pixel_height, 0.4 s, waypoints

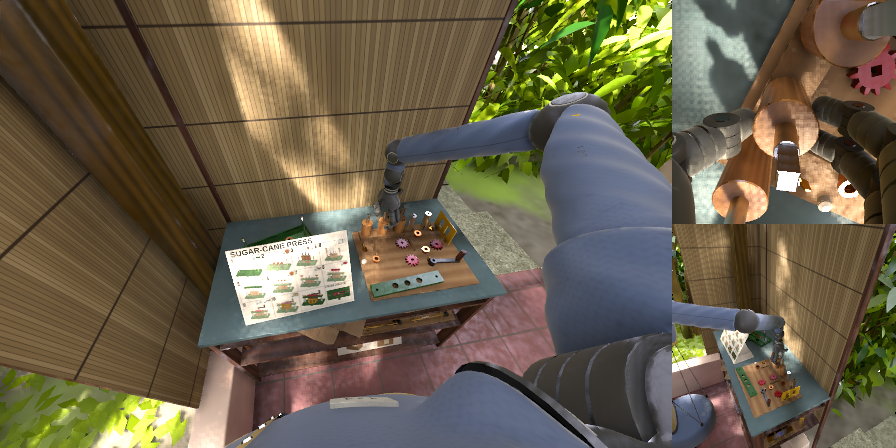R 225 758 749, 0 100 0, 58 0 -81, 42, tips 0 -33 176, 15 32 178, -15 31 178. Base. Head -13 46. Camera 867, 0 72 69, 100 0 0

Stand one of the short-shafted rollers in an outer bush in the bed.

R383219115500500500484t500515496i500488497m500489498 B500500500 E501500
